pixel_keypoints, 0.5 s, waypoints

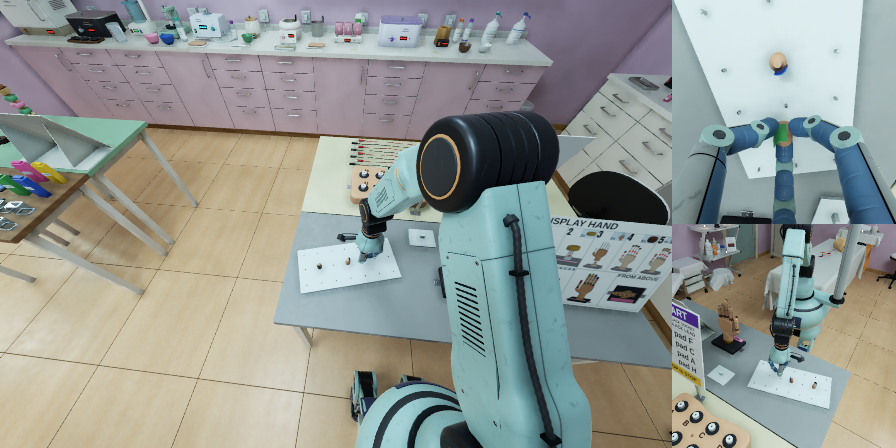R 106 111 794, 0 59 80, 49 -70 52, 12, tips 0 -14 145, 12 7 146, -12 7 146. Base. Camera 763, 0 -59 -81

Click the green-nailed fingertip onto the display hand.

R601500302587539329585531326t500514493i482490489m518489489 B500500500
